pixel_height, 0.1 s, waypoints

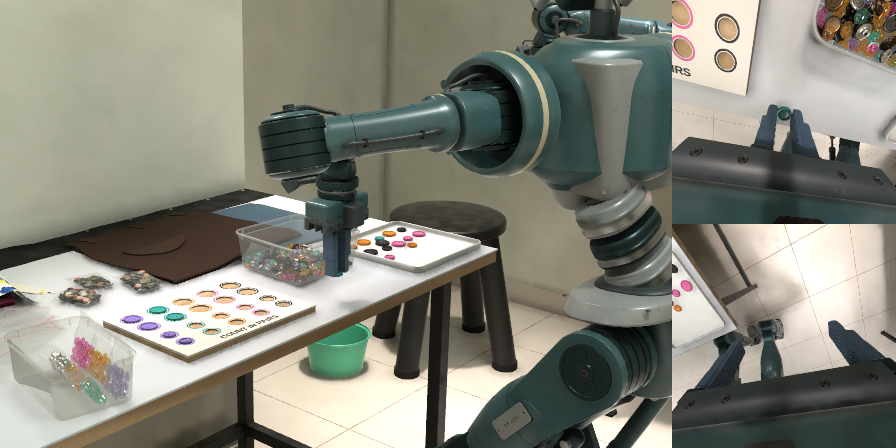R 420 381 1998, 0 100 0, 78 0 62, 110. L 6 541 1565, 1 100 1, 62 -1 79, 19. Base. Camera 602, 0 29 96, 100 -1 0

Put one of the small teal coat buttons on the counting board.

R541122221 L284278061500492501495 B500500500
